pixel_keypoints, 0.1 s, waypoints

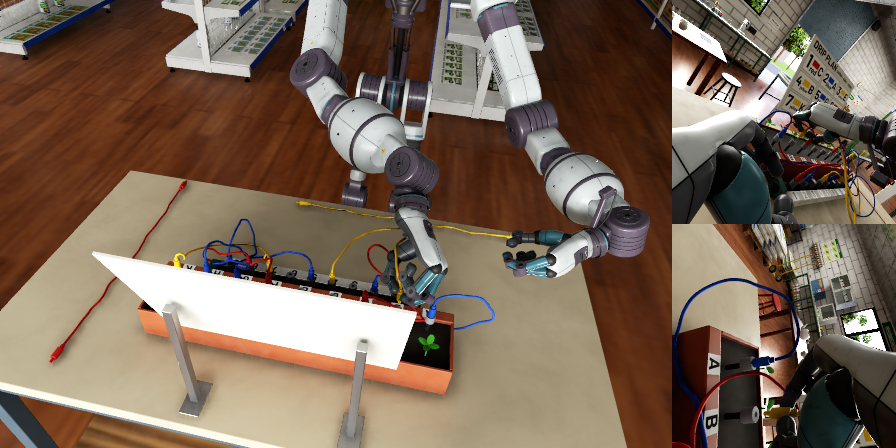R 118 144 908, -50 85 15, 58 46 -67, 1, tips 23 39 133, 28 66 136, 9 56 80. L 360 56 1016, -88 -5 48, 41 -60 69, 12, tips 24 -35 133, 26 -81 135, 9 -54 93. Base. Camera 861, 4 -75 -66

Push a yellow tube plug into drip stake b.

R594539509557614500562621504t503516493i503485491m500500500 L728546501667529503665546498t501501500i500498500m500500500 B500499500
